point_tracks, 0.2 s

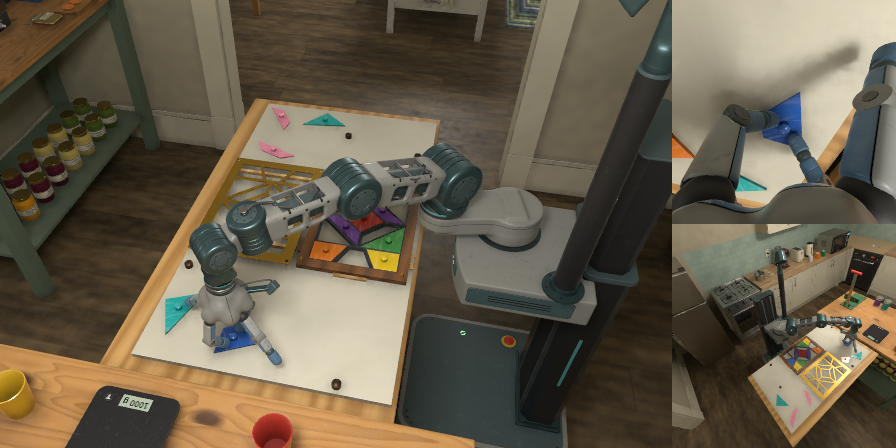R -219 231 1212, 0 72 70, -59 56 -58, 25, tips 0 -22 157, 124 0 139, 0 22 157, -124 0 138. Base. Camera 1894, 0 -72 -70
0: (223.3, 296.7, 1.129)
1: (238.4, 325.4, 1.225)
2: (223.5, 339.8, 1.199)
3: (0.000, -0.022, 0.157)
4: (0.124, 0.000, 0.139)
5: (0.000, 0.022, 0.157)
6: (-0.124, 0.000, 0.138)
base: (0.000, 0.000, 0.000)

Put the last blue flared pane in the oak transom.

0: (223.4, 298.0, 1.131)
1: (237.4, 327.6, 1.226)
2: (225.1, 339.6, 1.204)
3: (0.000, -0.018, 0.157)
4: (0.123, 0.000, 0.139)
5: (0.000, 0.018, 0.157)
